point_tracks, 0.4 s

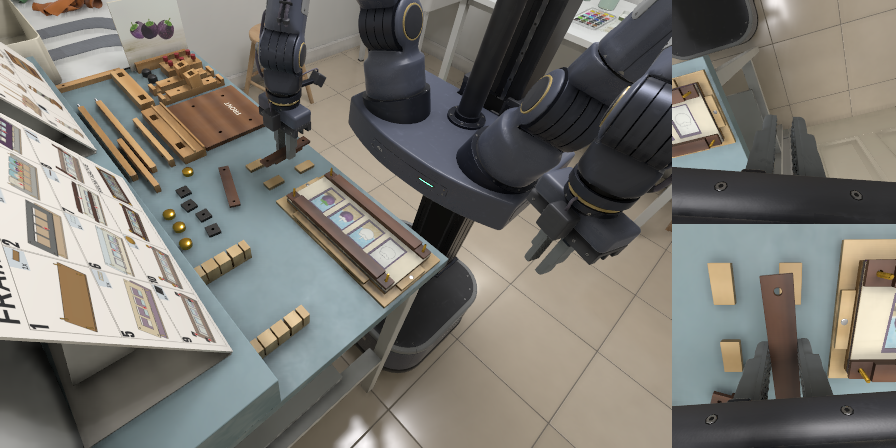R -112 -167 856, -7 63 77, 72 57 -40, 23. L 285 49 532, -8 64 76, 37 73 -58, 13. Base. Camera 634, 7 -64 -77
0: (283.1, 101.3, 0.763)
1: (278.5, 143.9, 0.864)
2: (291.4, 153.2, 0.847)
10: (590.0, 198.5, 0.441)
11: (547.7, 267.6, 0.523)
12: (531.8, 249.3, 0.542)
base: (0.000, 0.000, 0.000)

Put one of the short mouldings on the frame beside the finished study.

0: (307.3, 116.7, 0.740)
1: (301.7, 159.8, 0.839)
2: (311.3, 167.9, 0.825)
10: (590.5, 198.7, 0.441)
11: (548.0, 267.7, 0.523)
12: (532.1, 249.3, 0.542)
